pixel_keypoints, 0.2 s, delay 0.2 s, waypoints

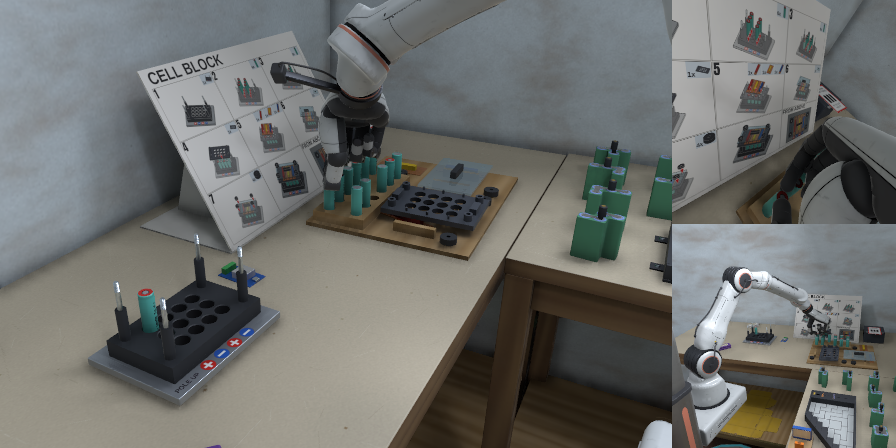R -9 -65 1049, -12 89 44, 1 -44 90, 1, tips 25 50 155, 26 82 157, 9 61 96, -14 57 86, -30 57 77. Base. Camera 469, 0 -90 -44

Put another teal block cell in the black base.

R502328496493435498494430494t501507497i501493496m500501494r499501495l500502495 B499500500
